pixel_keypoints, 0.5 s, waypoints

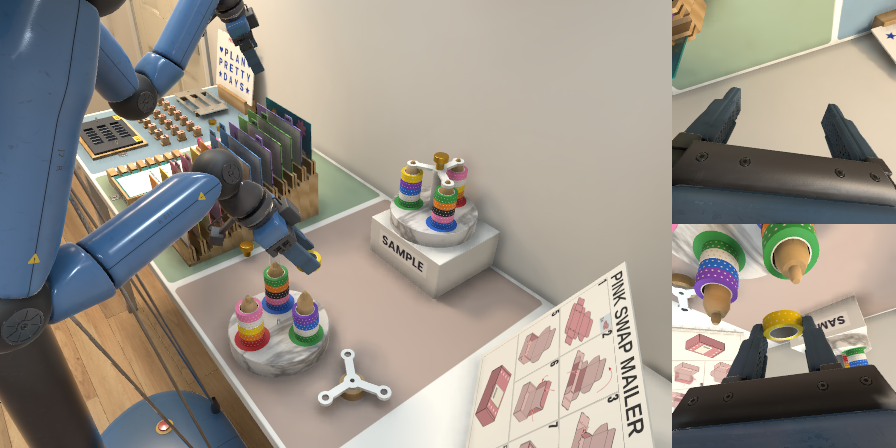R -50 55 883, 56 58 60, -25 -58 78, 42. L -206 -423 1282, 27 52 81, -26 -77 58, 94. Base. Camera 1573, 1 -81 -58

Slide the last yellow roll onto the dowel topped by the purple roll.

R418517429469600429465565429 L397188500 B500500500
